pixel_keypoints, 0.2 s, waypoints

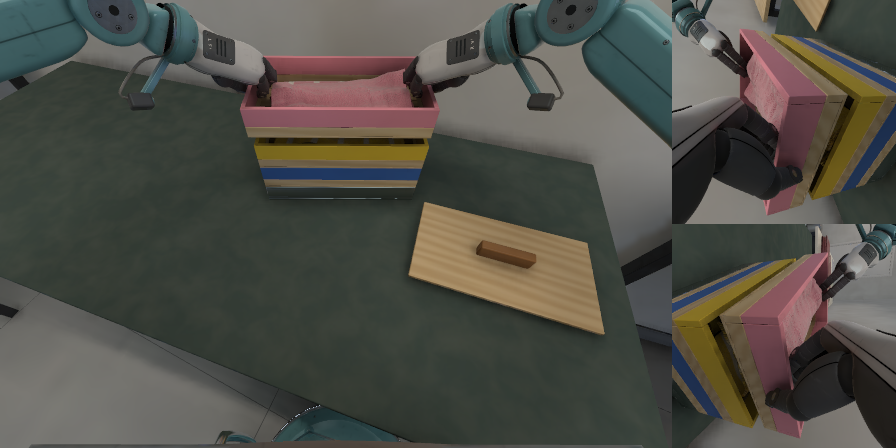R 155 -235 496, 0 -9 100, -100 0 0, 1, tips 15 38 124, 21 54 125, 6 55 126. L -142 -235 496, 0 -9 100, -100 0 0, 1, tips 15 -38 123, 20 -54 125, 4 -54 125. Base. Head 0 55. Camera 470, 0 -57 -82

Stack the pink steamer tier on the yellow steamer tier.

R615253516592302512583302512t498525489i499484493m499490495 L395253518416302513426302513t503478490i499516493m501510495 B500500500 E498500
